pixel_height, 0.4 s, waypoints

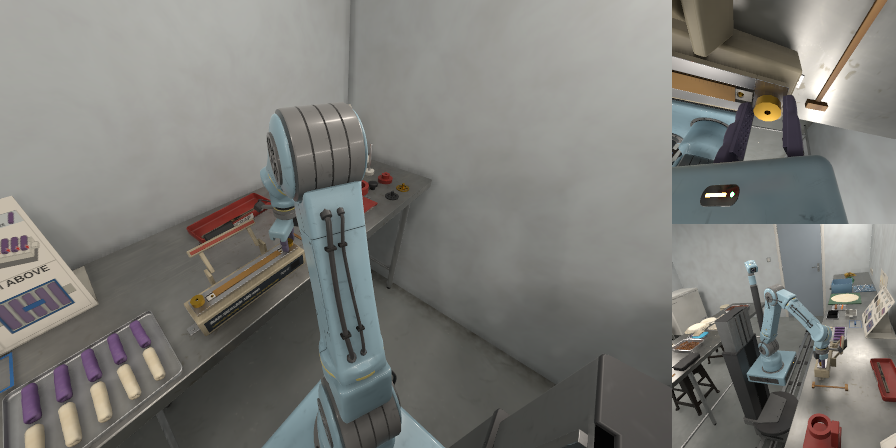R -133 470 530, 0 100 1, 20 -1 98, 36. Base. Camera 550, 0 62 78, 100 0 0

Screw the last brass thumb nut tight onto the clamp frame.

R284237080500400499500 B500501500
